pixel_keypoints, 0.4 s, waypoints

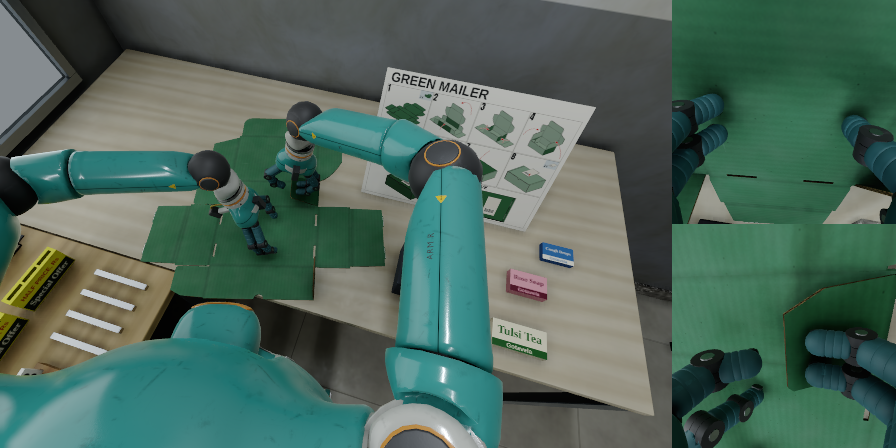R -115 -90 804, -24 45 86, 97 13 21, 26, tips 0 -22 129, 12 21 131, -12 21 131. L -157 17 765, 30 48 82, 1 -86 50, 80, tips 0 49 146, 12 -48 146, -12 -48 147. Base. Camera 706, 1 -47 -88

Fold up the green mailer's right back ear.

R475399480467443491481445483t500508497i500494498m500494498 L409476516436491509433537520t500497500i500512501m500500500 B500500500
